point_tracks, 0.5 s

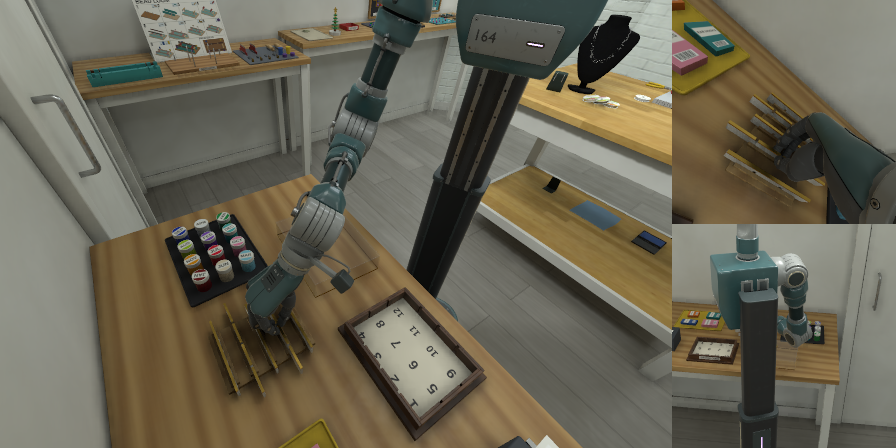R -112 190 594, -2 72 69, -82 38 -42, 0, tips 15 40 124, 25 54 126, 6 54 125, -10 40 62, -20 38 54. Base. Camera 586, 4 -72 -69
0: (268.0, 286.1, 0.511)
1: (280.8, 319.8, 0.599)
2: (271.4, 325.2, 0.590)
3: (0.015, 0.040, 0.124)
4: (0.025, 0.054, 0.126)
5: (0.006, 0.054, 0.125)
6: (-0.010, 0.040, 0.062)
7: (-0.020, 0.038, 0.054)
base: (0.000, 0.000, 0.000)

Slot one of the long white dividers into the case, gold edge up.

0: (311.1, 274.5, 0.459)
1: (318.1, 312.8, 0.547)
2: (308.3, 318.6, 0.539)
3: (0.017, 0.052, 0.120)
4: (0.022, 0.046, 0.123)
5: (0.005, 0.048, 0.122)
